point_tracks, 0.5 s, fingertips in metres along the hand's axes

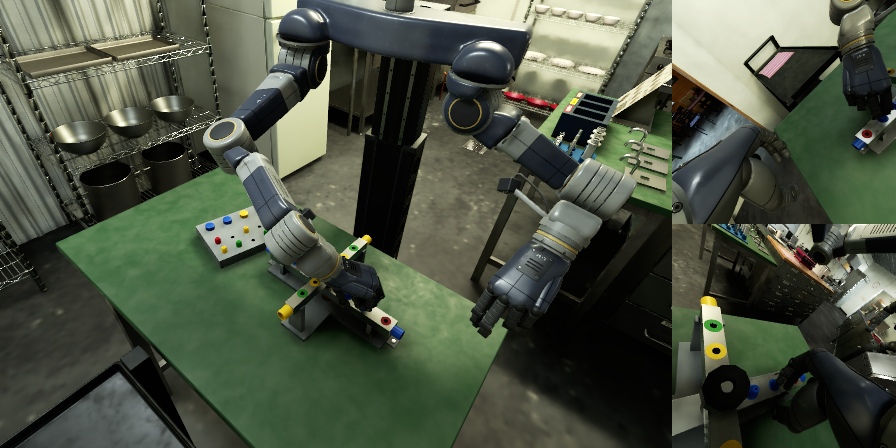R 41 159 745, 1 76 65, 99 -8 8, 24, tips 15 27 124, 23 65 125, 6 67 126, -10 40 66, -22 39 60. L 248 146 580, -7 77 64, 75 -38 54, 37, tips 15 -21 125, 23 -72 125, 6 -73 125, -10 -40 66, -21 -39 60. Base. Camera 1527, 6 -77 -64
0: (356.9, 260.5, 0.667)
1: (344.6, 302.1, 0.744)
2: (365.6, 299.9, 0.747)
3 thumb: (0.015, 0.027, 0.124)
4 index: (0.023, 0.065, 0.125)
5 middle: (0.006, 0.067, 0.126)
6 ring: (-0.010, 0.040, 0.066)
7 little: (-0.022, 0.039, 0.060)
10: (520.6, 262.2, 0.503)
11: (499.7, 305.8, 0.595)
12: (481.1, 324.3, 0.565)
13 thumb: (0.015, -0.021, 0.125)
14 index: (0.023, -0.072, 0.125)
15 middle: (0.006, -0.073, 0.125)
16 ring: (-0.010, -0.040, 0.066)
17 little: (-0.021, -0.039, 0.060)
base: (0.000, 0.000, 0.000)

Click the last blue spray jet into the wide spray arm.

0: (355.1, 266.5, 0.677)
1: (338.5, 307.0, 0.752)
2: (364.6, 304.8, 0.758)
3 thumb: (0.015, 0.022, 0.125)
4 index: (0.024, 0.075, 0.128)
5 middle: (0.006, 0.071, 0.126)
7 little: (-0.021, 0.039, 0.060)
10: (520.4, 263.3, 0.502)
11: (499.6, 306.7, 0.594)
12: (481.0, 325.2, 0.564)
13 thumb: (0.015, -0.020, 0.124)
16 ring: (-0.010, -0.040, 0.065)
